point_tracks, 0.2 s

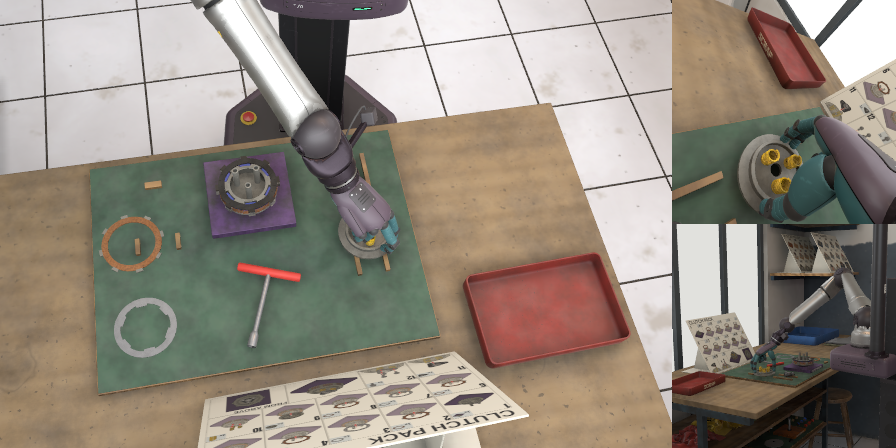R 56 6 1204, -5 42 91, 76 60 -24, 75, tips 15 3 125, 24 92 126, 6 92 125, -10 43 56, -22 42 51. Base. Camera 1949, 4 -42 -90
0: (373.3, 195.6, 1.095)
1: (346.1, 210.6, 1.215)
2: (387.7, 242.8, 1.192)
3: (0.015, 0.003, 0.125)
4: (0.024, 0.092, 0.126)
5: (0.006, 0.092, 0.125)
6: (-0.010, 0.043, 0.056)
7: (-0.022, 0.042, 0.051)
base: (0.000, 0.000, 0.000)

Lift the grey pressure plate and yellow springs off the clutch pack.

0: (373.0, 195.8, 1.095)
1: (345.0, 210.1, 1.216)
2: (388.2, 243.7, 1.192)
3: (0.015, 0.000, 0.125)
4: (0.024, 0.095, 0.126)
5: (0.006, 0.095, 0.125)
7: (-0.021, 0.041, 0.051)
